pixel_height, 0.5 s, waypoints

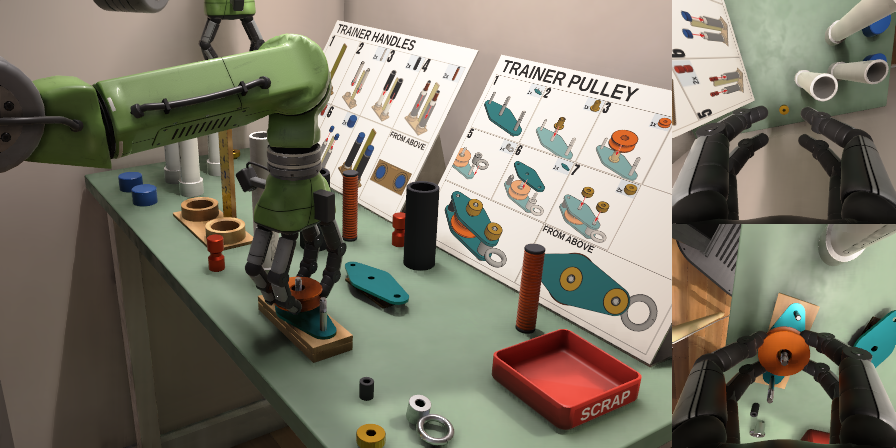R -45 408 762, 0 100 0, 64 -1 77, 34, tips 19 -25 146, 18 25 146, -18 25 146, -18 -25 145. L -195 262 1387, 1 100 -4, -95 0 -31, 36, tips 18 26 147, 18 -26 147, -18 -26 147, -18 26 147. Base. Camera 455, 0 39 92, 100 0 0

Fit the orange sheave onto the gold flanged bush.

R297296039500500500485t499510497i501485496m501485496r501514497 L232066193500500500501t500500500i500500500m500500500r500500500 B500500500
